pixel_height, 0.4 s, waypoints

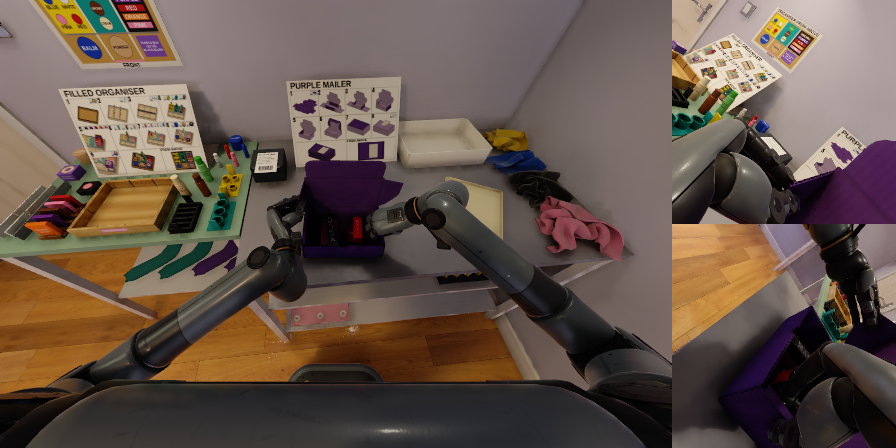R 126 531 369, -2 94 34, -100 0 -6, 3, tips 15 33 123, 24 53 123, 6 53 122, -13 53 119. L -98 432 404, 47 16 87, 87 7 -49, 0, tips 17 -38 123, 24 -51 125, 6 -51 124, -13 -51 121. Base. Head 0 53. Camera 591, 0 79 61, 100 0 0

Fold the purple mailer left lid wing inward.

R378235054499499500497t505538482i498481489m500487492r500498500 L302201156500493499500t507463480i498526486m500511494r501504498 B500500500
